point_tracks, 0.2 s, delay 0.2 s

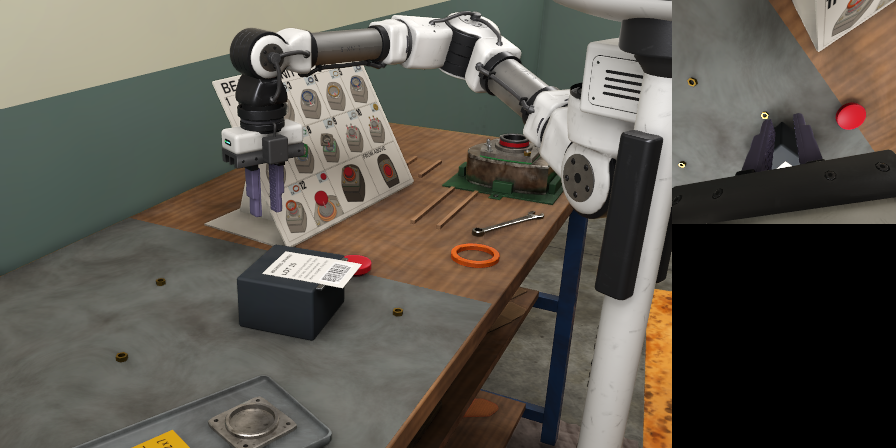R -105 -28 1113, 1 93 38, 82 -22 52, 24. Base. Camera 1360, 0 -93 -38
0: (261.7, 126.0, 1.068)
1: (252.1, 207.4, 1.101)
2: (277.8, 201.4, 1.124)
base: (0.000, 0.000, 0.000)

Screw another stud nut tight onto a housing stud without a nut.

0: (243.9, 174.2, 1.045)
1: (236.9, 257.2, 1.074)
2: (258.1, 247.5, 1.106)
